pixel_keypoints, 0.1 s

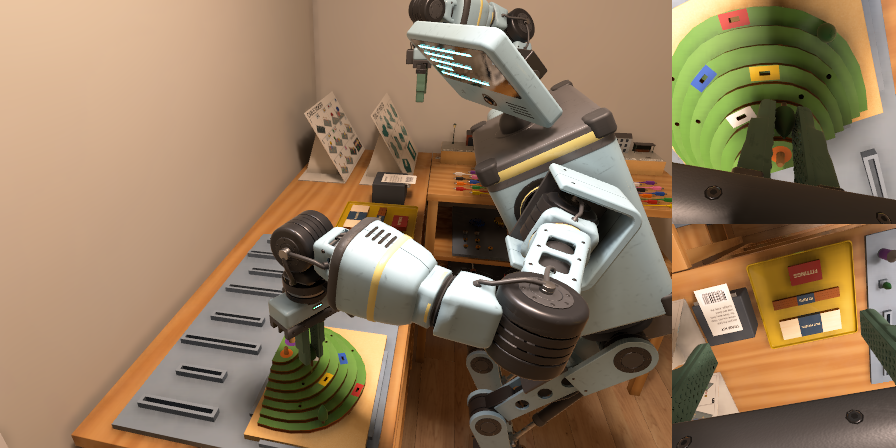R 235 -361 1216, 2 89 46, -23 45 -86, 110. L -41 208 715, 2 89 46, -75 32 -58, 15. Base. Camera 635, -2 -89 -46

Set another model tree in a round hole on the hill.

R587234501 L459631469457729472471715469 B500500500
